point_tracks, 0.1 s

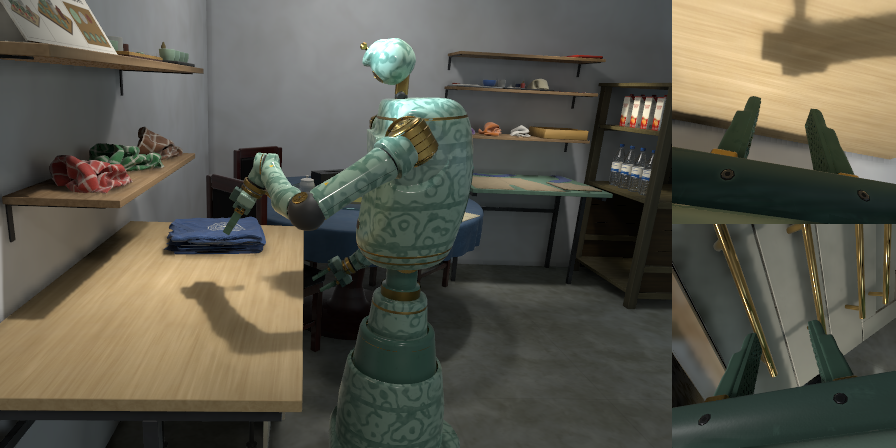R -67 235 2024, -85 51 11, 52 82 24, 46. L -308 10 1478, -55 81 20, 5 27 -96, 44. Base. Camera 1397, 5 -96 -26
0: (344.1, 267.3, 2.011)
1: (313.8, 275.7, 2.016)
2: (322.5, 288.9, 2.032)
10: (249.7, 192.1, 1.454)
11: (226.7, 229.5, 1.447)
12: (230.1, 223.4, 1.508)
base: (0.000, 0.000, 0.000)

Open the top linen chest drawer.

0: (339.6, 264.8, 2.013)
1: (309.6, 273.6, 2.020)
2: (317.9, 286.0, 2.034)
10: (249.6, 192.1, 1.454)
11: (226.6, 229.5, 1.447)
12: (230.0, 223.4, 1.508)
